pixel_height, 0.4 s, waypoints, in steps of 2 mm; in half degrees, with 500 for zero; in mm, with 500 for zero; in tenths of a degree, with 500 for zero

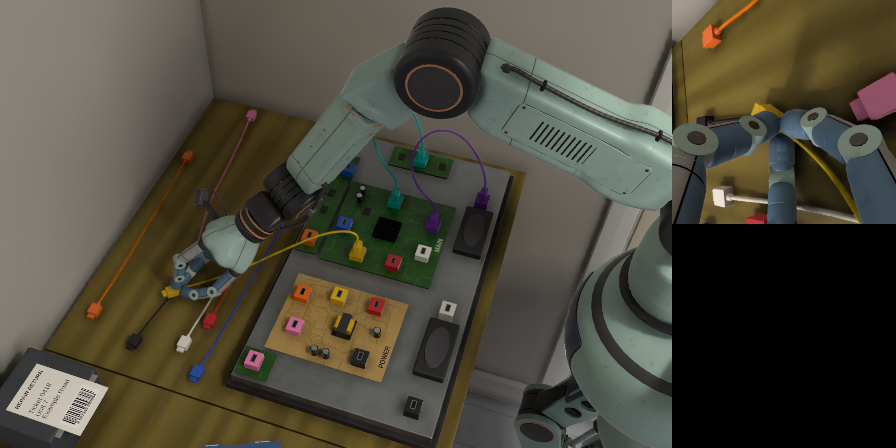R -239 1072 782, -72 65 -23, 62 76 21, 4, tips 0 -12 147, 9 1 147, -9 4 147. Base. Camera 1907, 0 76 65, 100 0 0

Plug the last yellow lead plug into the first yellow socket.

R183283418500500500497t500501500i492499500m501502500 B501500500
